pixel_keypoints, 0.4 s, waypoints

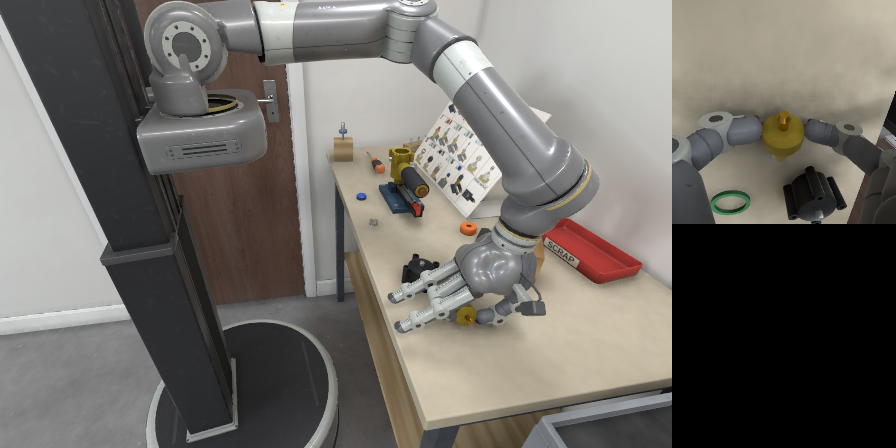R 224 166 583, -16 80 58, -99 -10 -14, 36, tips 0 -31 158, 30 122 159, 0 28 160, -30 122 159. Base. Camera 1295, -1 -84 -54

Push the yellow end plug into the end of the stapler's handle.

R656566501636641498616639502t500519491i500497502m500469483r500497502 B500500500
